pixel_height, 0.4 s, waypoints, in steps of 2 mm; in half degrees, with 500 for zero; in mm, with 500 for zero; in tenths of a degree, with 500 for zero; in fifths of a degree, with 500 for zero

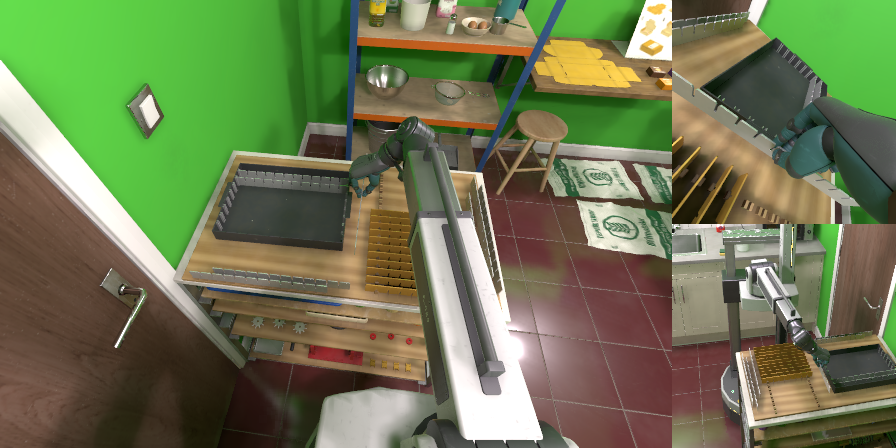R 75 688 621, 0 100 0, -99 0 14, 0, tips 15 41 122, 24 54 121, 6 54 123, -8 28 65, -17 31 56. Base. Head 10 53. Camera 1669, 0 80 60, 100 0 0

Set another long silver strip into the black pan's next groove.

R351185500501524500500t502515493i498493497m500493497r500500498l500500501
